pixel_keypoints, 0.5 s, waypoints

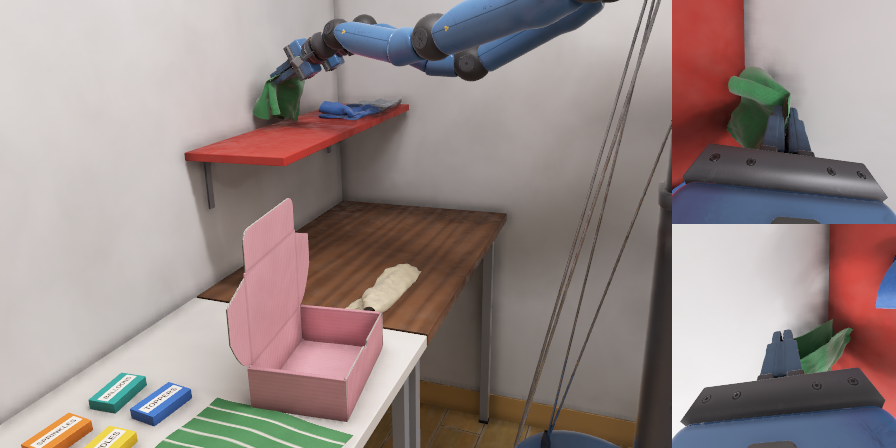R -100 -449 1846, -80 39 46, 47 88 7, 2. L -157 -396 1712, -73 34 60, -47 -88 -7, 8. Base. Camera 642, -5 -95 -31

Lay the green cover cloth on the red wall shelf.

R522270492491305493494312492 L495283495464318496468327495 B500500500
